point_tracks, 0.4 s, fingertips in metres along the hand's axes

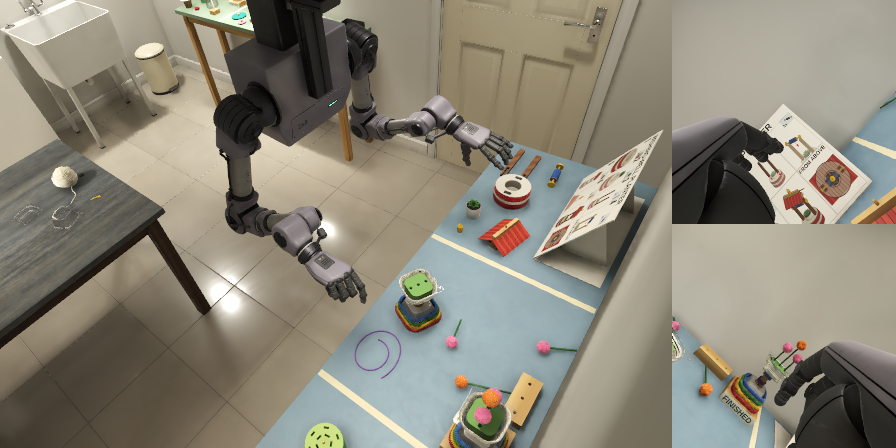R 37 184 1103, 38 87 31, 65 -1 -76, 32, tips 15 14 125, 23 79 126, 5 43 74, -11 40 66, -27 37 59. L 455 -181 1366, 54 73 42, -49 -14 86, 96, tips 15 22 118, 27 -115 120, 5 -117 119, -17 -116 115, -42 -112 96. Base. Camera 1151, -13 -67 -73
0: (331.6, 256.3, 1.066)
1: (343.1, 296.6, 1.123)
2: (357.4, 299.1, 1.083)
3 thumb: (0.015, 0.014, 0.125)
4 index: (0.023, 0.079, 0.126)
5 middle: (0.005, 0.043, 0.074)
6 ring: (-0.011, 0.040, 0.066)
7 little: (-0.027, 0.037, 0.059)
10: (468.1, 131.4, 1.315)
11: (470.4, 163.1, 1.416)
12: (500.0, 163.9, 1.316)
13 thumb: (0.015, 0.022, 0.118)
14 index: (0.027, -0.115, 0.120)
15 middle: (0.005, -0.117, 0.119)
16 ring: (-0.017, -0.116, 0.115)
17 little: (-0.042, -0.112, 0.096)
base: (0.000, 0.000, 0.000)

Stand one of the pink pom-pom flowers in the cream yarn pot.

0: (331.5, 255.9, 1.067)
1: (343.2, 296.1, 1.124)
2: (357.4, 298.6, 1.084)
10: (468.1, 131.3, 1.315)
11: (470.4, 162.8, 1.416)
12: (500.0, 163.7, 1.316)
13 thumb: (0.015, 0.023, 0.118)
14 index: (0.027, -0.118, 0.117)
15 middle: (0.005, -0.116, 0.120)
16 ring: (-0.017, -0.116, 0.116)
base: (0.051, 0.102, 0.216)
